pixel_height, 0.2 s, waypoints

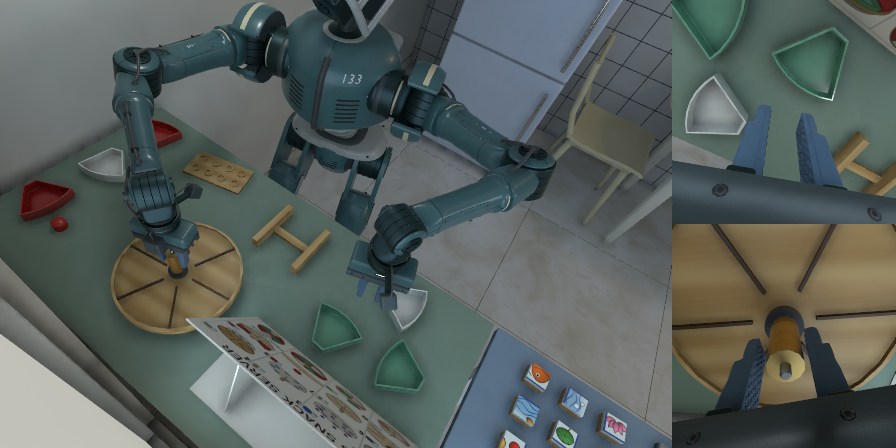R -227 759 448, 1 100 0, 95 -1 -30, 35. L 164 690 361, -1 100 0, -96 -1 29, 24. Base. Camera 870, 11 79 60, 99 -14 0

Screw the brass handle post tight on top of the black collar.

R173256111500501500465 L369292181 B500500500
